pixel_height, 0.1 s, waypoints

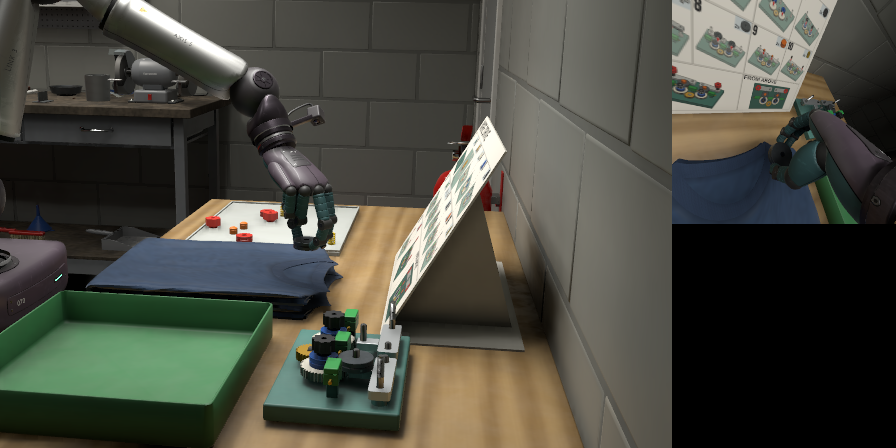R -36 308 1180, 0 100 0, 66 0 -75, 32, tips 15 23 124, 23 69 125, 6 71 125, -10 43 56, -22 41 51. Base. Camera 412, 0 24 97, 100 -2 0

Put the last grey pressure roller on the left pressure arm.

R334261105499544500486t500515497i499493498m500491497r500500500l500500500 B500500500
